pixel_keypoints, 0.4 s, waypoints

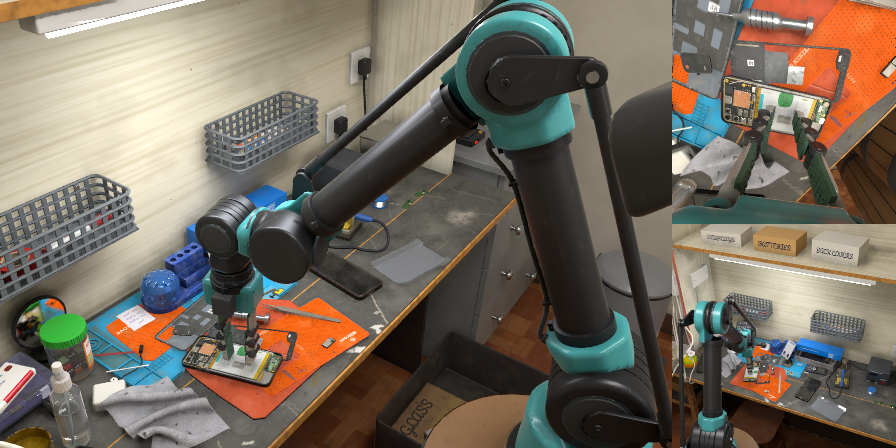R -163 213 1073, -2 83 56, 96 18 -23, 28. Camera 795, 2 -84 -53

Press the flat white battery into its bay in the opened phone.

R398610504390686504416695504
